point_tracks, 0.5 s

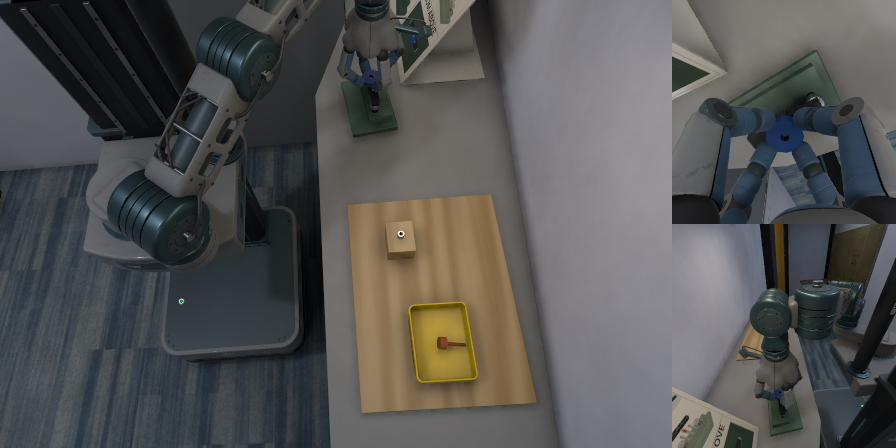R 72 -306 911, 6 41 91, -91 40 -12, 31, tips 0 -25 156, 26 0 157, 0 25 157, -24 0 157. Base. Camera 810, -6 -41 -91
0: (370.7, 27.1, 0.802)
1: (381.2, 69.9, 0.914)
2: (358.8, 78.9, 0.908)
3: (0.000, -0.025, 0.156)
4: (0.026, 0.000, 0.157)
5: (0.000, 0.025, 0.157)
6: (-0.024, 0.000, 0.157)
base: (0.000, 0.000, 0.000)

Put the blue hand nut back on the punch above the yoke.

0: (370.7, 27.9, 0.802)
1: (381.9, 68.8, 0.917)
2: (358.0, 81.5, 0.907)
3: (0.000, -0.030, 0.156)
4: (0.031, 0.000, 0.157)
5: (0.000, 0.030, 0.157)
6: (-0.029, 0.000, 0.157)
